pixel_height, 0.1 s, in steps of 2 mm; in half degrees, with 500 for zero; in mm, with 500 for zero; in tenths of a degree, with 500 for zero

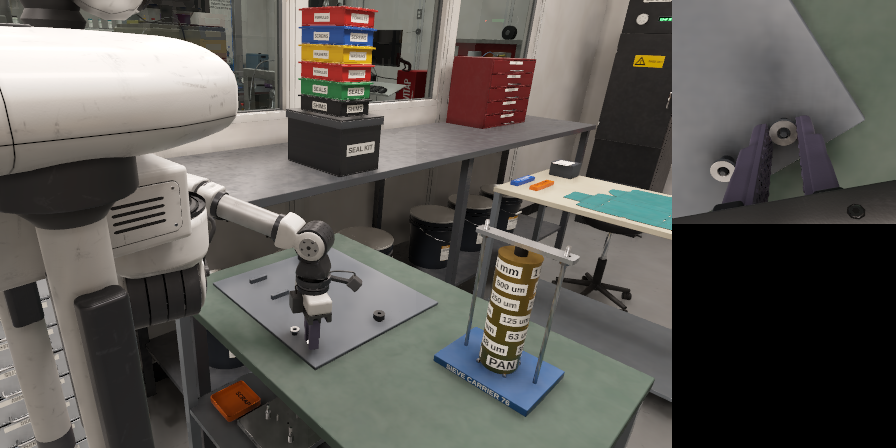R -29 571 785, -1 100 -1, 32 0 -95, 20. Base. Camera 1440, 1 37 93, 100 -4 0

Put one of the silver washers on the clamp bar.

R311336437500500500494
